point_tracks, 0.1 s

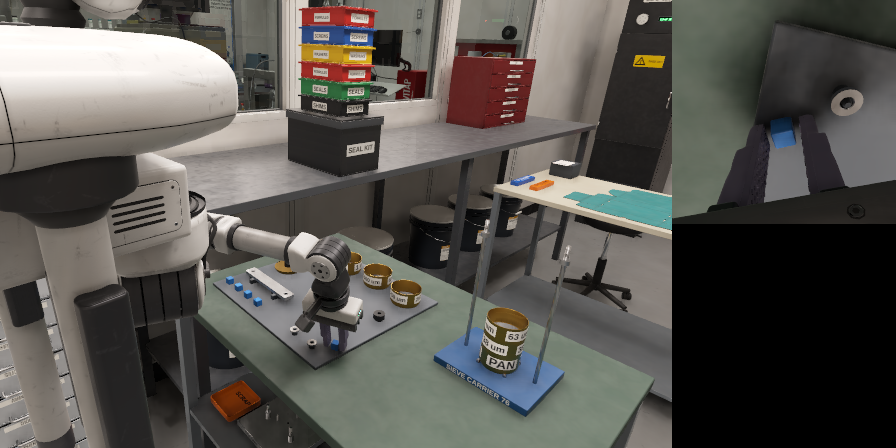R -2 246 940, 5 82 57, -92 -18 34, 25. Base. Camera 1440, 4 -93 -37
0: (331.0, 299.4, 0.871)
1: (344.2, 343.7, 0.932)
2: (324.3, 337.9, 0.947)
base: (0.000, 0.000, 0.000)

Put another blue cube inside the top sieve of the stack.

0: (331.0, 299.3, 0.870)
1: (341.9, 342.9, 0.934)
2: (326.4, 338.4, 0.945)
